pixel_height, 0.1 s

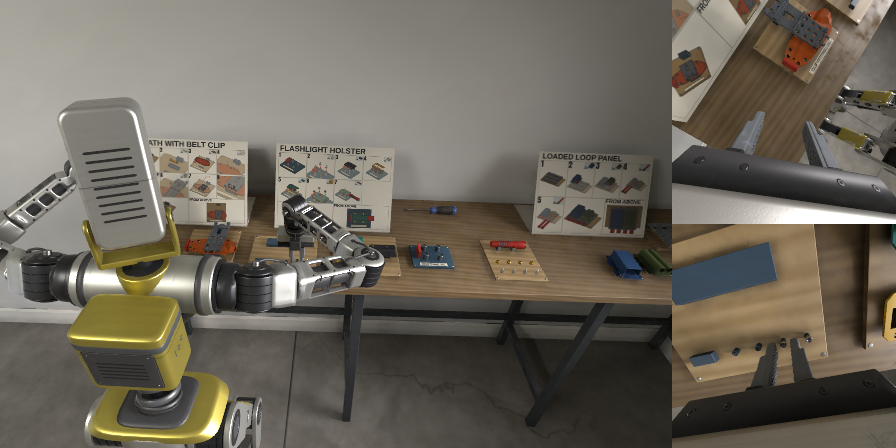R -91 893 993, 1 100 4, 100 -1 -1, 19. L -591 771 1009, 40 91 14, 33 0 -94, 54. Base. Camera 916, 2 60 80, 100 -4 0

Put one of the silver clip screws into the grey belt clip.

R296258023500500500488 B500500500
